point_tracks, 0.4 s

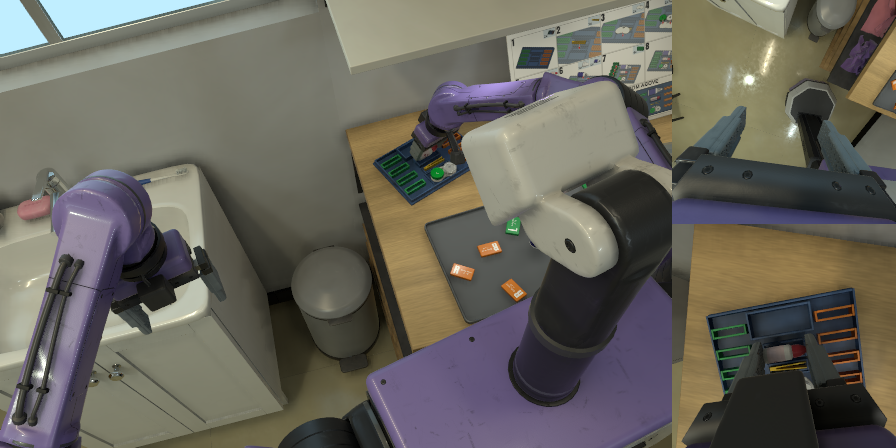R 213 -181 1291, -7 27 96, 84 -50 20, 54. L -205 107 724, 14 56 82, 91 -40 12, 94. Base. Camera 1827, -14 -56 -82
0: (438.3, 123.6, 1.176)
1: (412.8, 153.8, 1.284)
2: (438.2, 138.8, 1.299)
10: (140.8, 258.0, 0.626)
11: (220.2, 286.1, 0.731)
12: (138.9, 322.1, 0.717)
base: (0.000, 0.000, 0.000)

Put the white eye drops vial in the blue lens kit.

0: (438.2, 126.2, 1.183)
1: (413.3, 155.7, 1.291)
2: (437.6, 141.3, 1.305)
10: (140.9, 258.0, 0.626)
11: (220.3, 286.1, 0.731)
12: (139.0, 322.1, 0.717)
